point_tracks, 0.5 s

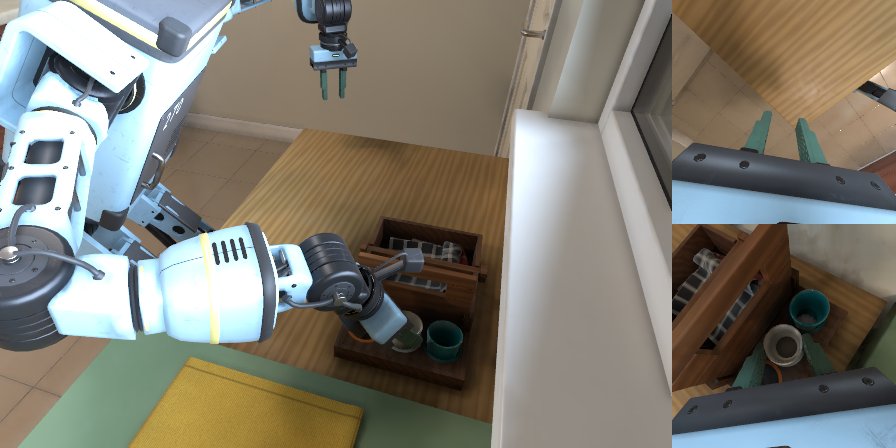R 99 154 686, 53 47 71, 47 54 -70, 51. L -7 -342 1194, 0 79 61, -96 17 -22, 35. Base. Camera 605, 0 -78 -62
0: (362.4, 296.9, 0.601)
1: (388.0, 309.1, 0.711)
2: (414.7, 341.7, 0.661)
10: (332.1, 45.8, 1.120)
11: (322.1, 93.9, 1.188)
12: (342.3, 91.7, 1.200)
base: (0.000, 0.000, 0.000)

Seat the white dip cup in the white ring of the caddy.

0: (362.2, 298.0, 0.604)
1: (385.1, 308.3, 0.718)
2: (416.2, 346.3, 0.660)
10: (332.3, 45.9, 1.120)
11: (322.3, 94.0, 1.188)
12: (342.4, 91.8, 1.200)
